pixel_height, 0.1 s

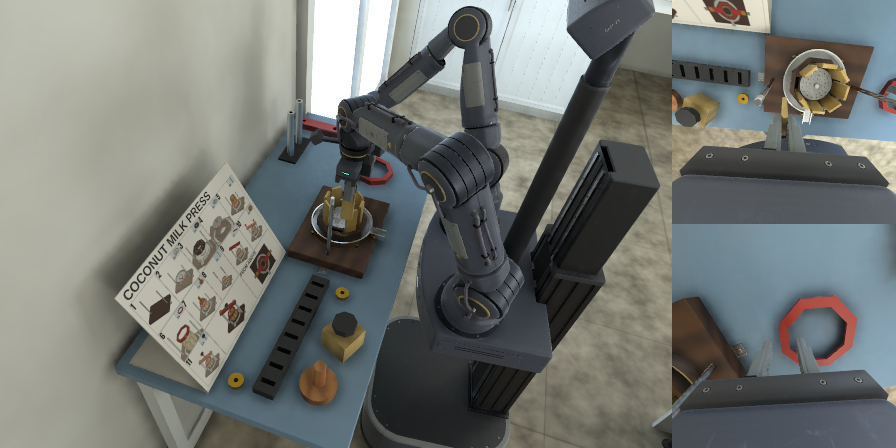R 159 957 1172, 0 100 0, 56 0 83, 34. L 85 779 860, 0 100 0, 32 0 95, 7. Base. Camera 1005, 5 72 70, 100 -7 0

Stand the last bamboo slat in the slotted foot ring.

R365169049500500500501 L342183228501500500493 B500500500
